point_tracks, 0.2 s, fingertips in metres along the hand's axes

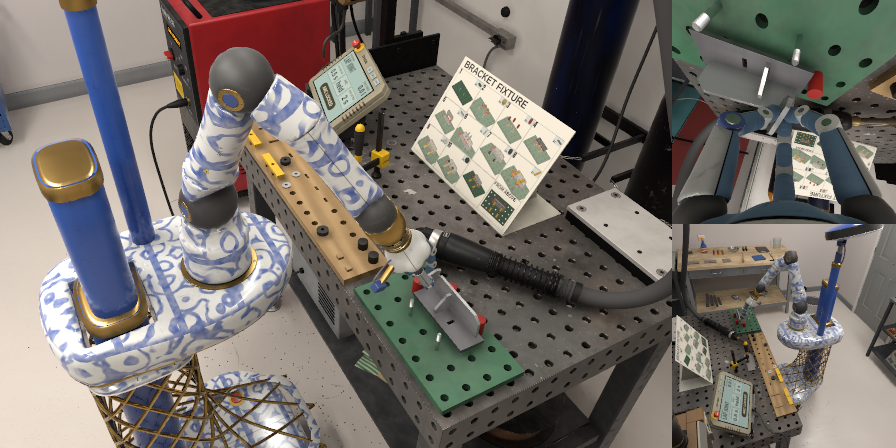R 186 104 1253, 47 49 73, -28 -70 65, 1, tips 0 -13 146, 6 4 145, -5 4 145. Base. Camera 1031, 0 -75 -66
0: (402.9, 246.4, 1.165)
1: (427.7, 277.6, 1.247)
2: (423.7, 269.7, 1.260)
3 thumb: (0.000, -0.013, 0.146)
4 index: (0.006, 0.004, 0.145)
5 middle: (-0.005, 0.004, 0.145)
base: (0.000, 0.000, 0.000)

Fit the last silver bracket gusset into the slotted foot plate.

0: (405.3, 250.8, 1.158)
1: (431.9, 281.0, 1.238)
2: (426.8, 271.9, 1.254)
3 thumb: (0.000, 0.003, 0.138)
4 index: (-0.013, -0.007, 0.133)
5 middle: (0.012, -0.007, 0.133)
